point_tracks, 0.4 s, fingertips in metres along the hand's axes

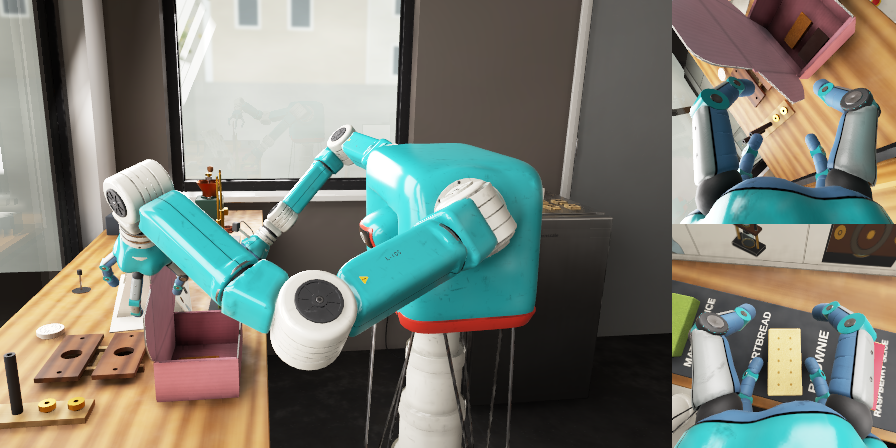R -294 140 1591, -65 75 -7, 21 26 94, 81, tips 0 -47 123, 47 0 123, 0 47 123, -47 0 123. L -305 98 885, -21 66 72, 98 15 14, 83, tips 0 48 123, 48 0 123, 0 -48 123, -48 0 123. Base. Camera 571, 1 -97 -24
0: (260.5, 240.2, 1.599)
1: (226.0, 268.4, 1.543)
2: (239.4, 274.8, 1.638)
3 thumb: (0.000, -0.047, 0.123)
4 index: (0.047, 0.000, 0.123)
5 middle: (0.000, 0.047, 0.123)
6 ring: (-0.047, 0.000, 0.123)
10: (141.7, 235.8, 0.798)
11: (177.7, 288.4, 0.892)
12: (111.8, 279.6, 0.878)
13 thumb: (0.000, 0.048, 0.123)
14 index: (0.048, 0.000, 0.123)
15 middle: (0.000, -0.048, 0.123)
16 ring: (-0.048, 0.000, 0.123)
base: (0.000, 0.000, 0.000)

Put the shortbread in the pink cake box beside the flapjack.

0: (260.6, 240.5, 1.599)
1: (227.2, 269.2, 1.551)
2: (238.6, 274.6, 1.632)
3 thumb: (0.000, -0.044, 0.123)
4 index: (0.042, 0.000, 0.123)
5 middle: (0.000, 0.042, 0.123)
6 ring: (-0.042, 0.000, 0.123)
10: (141.7, 235.8, 0.799)
11: (177.9, 288.4, 0.892)
12: (111.6, 279.6, 0.878)
